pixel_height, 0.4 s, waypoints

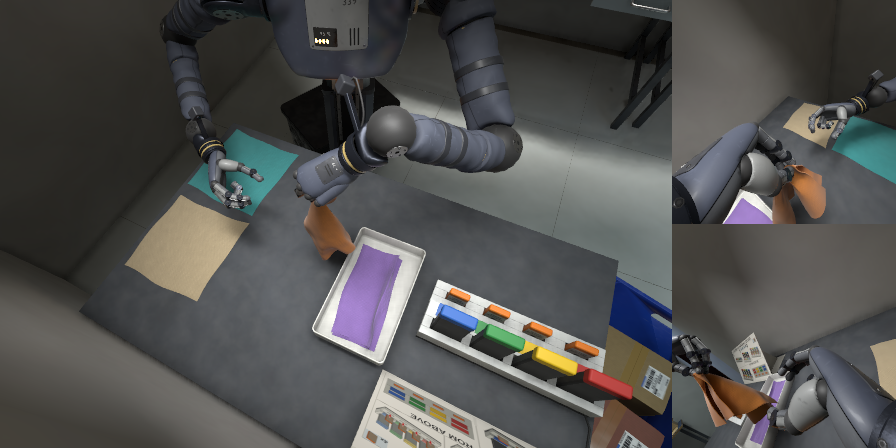R -239 682 471, 92 15 -36, -36 0 -93, 47, tips 15 16 124, 23 78 125, 6 78 125, -10 40 66, -21 39 60. L -82 571 403, -21 91 37, 88 0 48, 0, tips 15 -39 123, 24 -50 126, 5 -49 125, -10 -43 56, -22 -42 51. Base. Camera 891, -5 88 48, 100 6 0

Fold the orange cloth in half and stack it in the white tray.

R250190204501495502499t500500500i500499500m500500501r500500499l500500500 L310177322500527500500t502483493i497509496m500508495r500500500l501501502 B500500500
